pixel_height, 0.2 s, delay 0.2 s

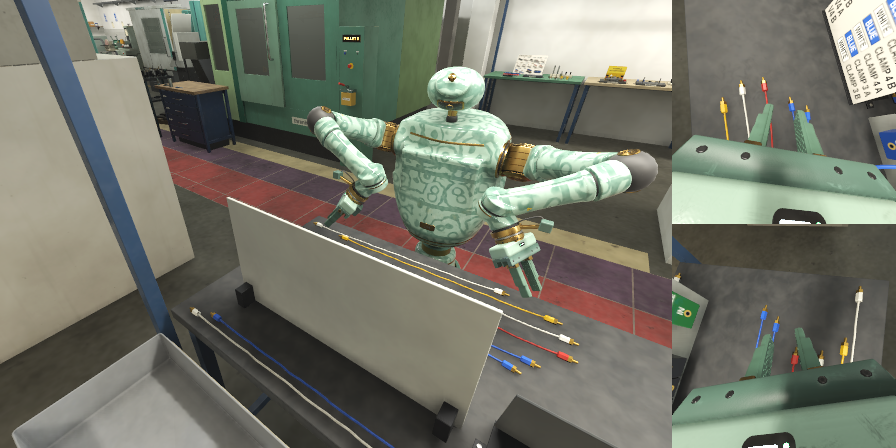R -25 549 931, -62 77 15, 24 0 97, 31. L 448 530 575, 34 76 -55, -85 0 -53, 31. Base. Camera 701, -1 52 86, 100 1 0

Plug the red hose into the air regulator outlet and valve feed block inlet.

R316225105500533500500 L528309106500467500500
